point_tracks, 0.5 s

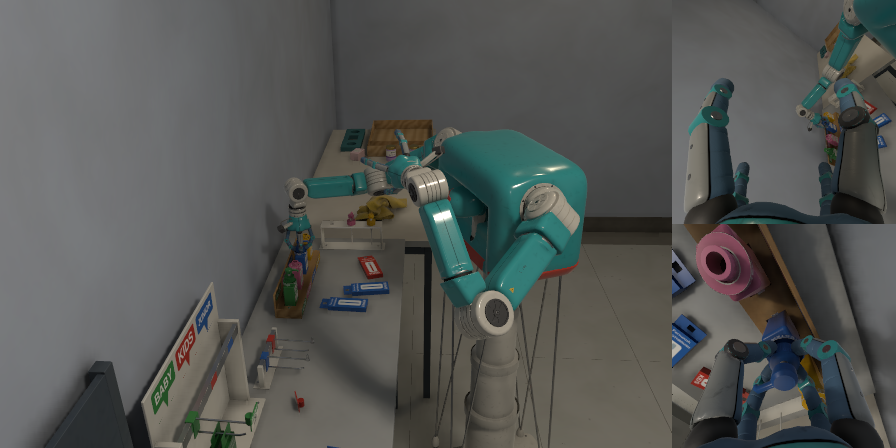R -123 80 2202, 5 90 43, -15 -42 89, 25, tips 0 -19 122, 20 0 122, 0 19 122, -19 0 122. L 137 -148 1546, -27 -34 90, 95 5 30, 126, tips 0 73 123, 73 0 123, 0 -73 123, -73 0 123. Base. Camera 1956, -5 -90 -43
0: (296.8, 214.6, 2.150)
1: (300.0, 249.2, 2.182)
2: (298.7, 243.1, 2.222)
3: (0.000, -0.019, 0.122)
4: (0.020, 0.000, 0.122)
5: (0.000, 0.019, 0.122)
6: (-0.019, 0.000, 0.122)
10: (410.4, 175.3, 1.437)
11: (419.3, 164.3, 1.568)
12: (363.4, 159.5, 1.523)
13: (0.000, 0.073, 0.123)
14: (0.073, 0.000, 0.123)
15: (0.000, -0.073, 0.123)
16: (-0.073, 0.000, 0.123)
base: (0.000, 0.000, 0.000)

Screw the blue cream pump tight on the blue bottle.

0: (296.9, 214.5, 2.149)
1: (300.4, 249.5, 2.178)
2: (298.5, 242.7, 2.225)
3: (0.000, -0.023, 0.122)
4: (0.024, 0.000, 0.122)
5: (0.000, 0.024, 0.122)
6: (-0.023, 0.000, 0.122)
10: (410.5, 175.4, 1.437)
11: (419.4, 164.4, 1.567)
12: (363.4, 159.6, 1.523)
